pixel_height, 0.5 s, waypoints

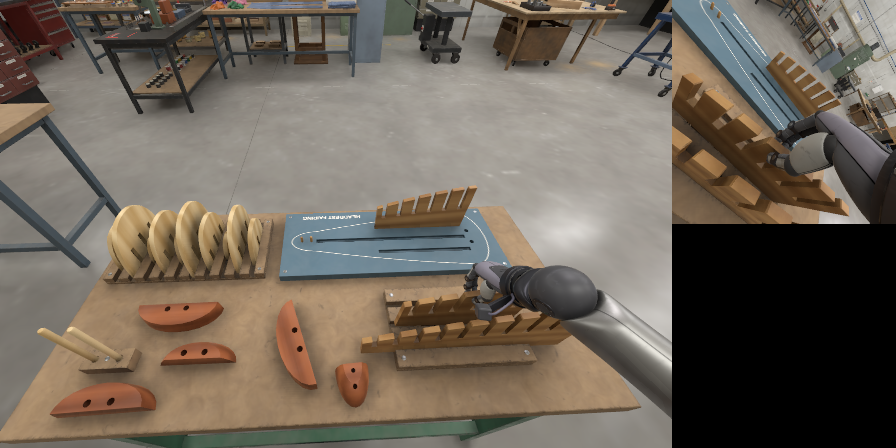R 279 499 280, 0 100 -1, -5 1 100, 7, tips 13 29 104, 21 48 106, 6 48 105, -8 35 48. Base. Camera 650, 0 72 69, 100 0 0

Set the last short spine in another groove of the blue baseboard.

R466256193505500499493t502518493i497491496m499491496r500501499
